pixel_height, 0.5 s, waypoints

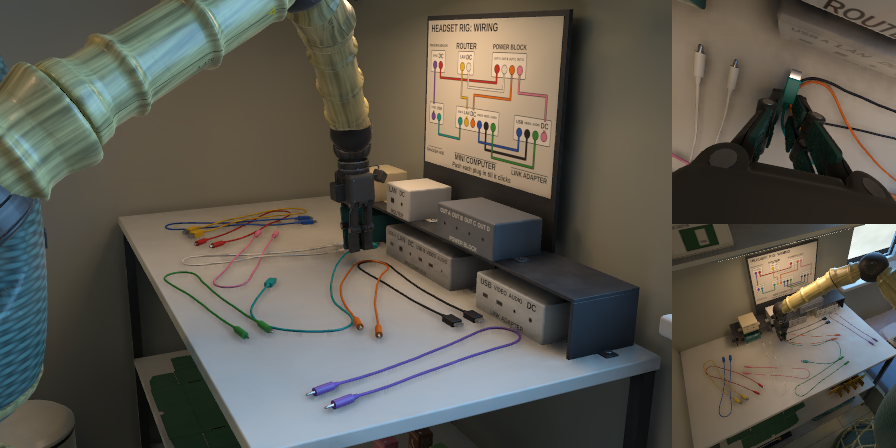R 43 415 1423, 6 100 3, 40 0 -92, 15. Camera 464, 0 26 97, 100 1 0

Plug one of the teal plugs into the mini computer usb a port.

R357240049500500500485
